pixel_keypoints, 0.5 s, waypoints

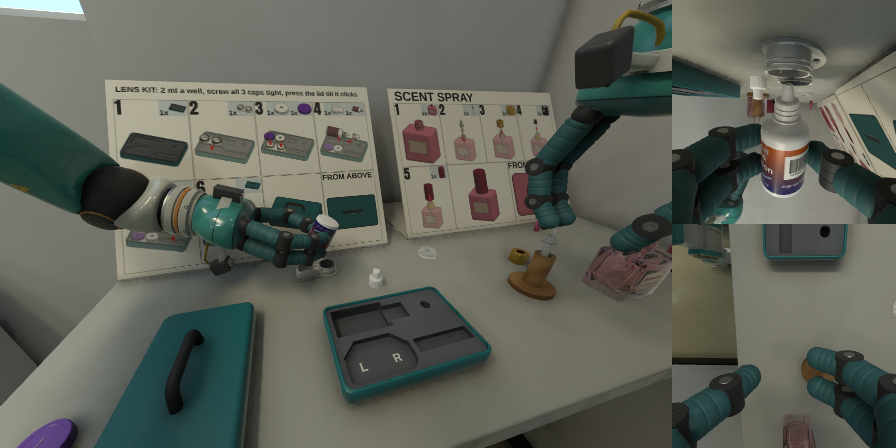R 228 -2 200, 0 90 43, -30 -41 86, 32, tips 0 -25 145, 12 24 147, -12 24 147. L -28 17 310, 96 20 22, -11 -43 89, 26, tips 0 22 145, 12 -21 146, -12 -21 146. Base. Head -14 26. Camera 216, 0 -90 -44

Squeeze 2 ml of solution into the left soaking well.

R840252500798518489716479509t500499500i500500500m500500500 L388491500479509480480526522t500487496i500509497m500511496 E500499
